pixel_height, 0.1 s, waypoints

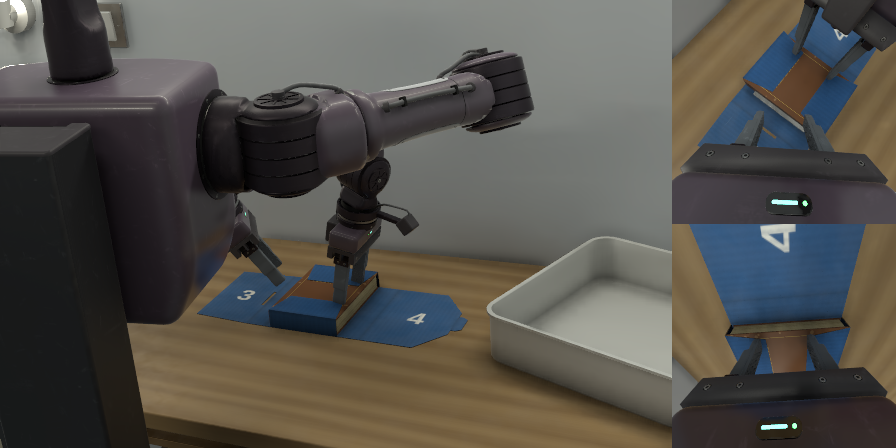R -46 758 1523, -18 98 10, -41 1 -91, 65. L -167 734 1556, 53 85 5, 14 -2 -99, 56. Base. Camera 802, -3 39 92, 100 9 0

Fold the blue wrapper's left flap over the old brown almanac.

R348288039499500501499 L259264071495468506499 B500500500
